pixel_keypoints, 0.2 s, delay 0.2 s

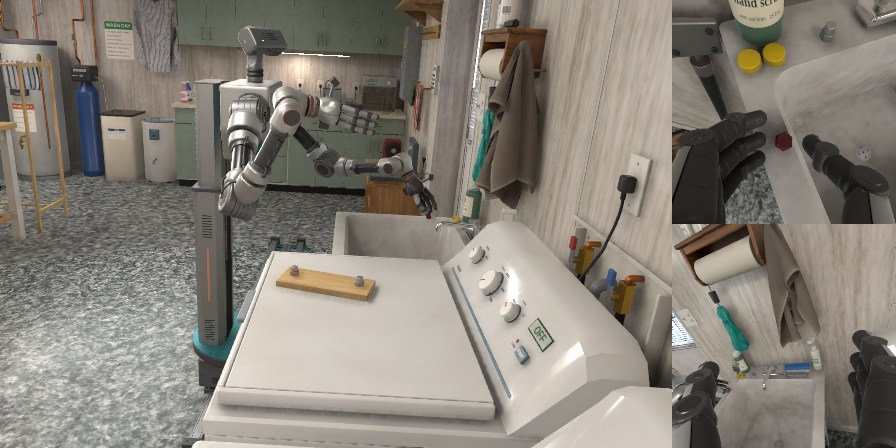R 84 -316 1574, 95 9 31, 22 51 -83, 126, tips 0 -75 145, 23 74 147, 0 74 147, -23 74 147. L 389 -58 2284, 50 87 0, -45 26 -85, 35, tips 0 28 145, 23 -25 146, 0 -25 146, -23 -25 146. Base. Camera 678, 5 -95 -31

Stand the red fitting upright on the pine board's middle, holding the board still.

R489327500 L576443500589482502592478498t500495500i500505500m500505500r500505500
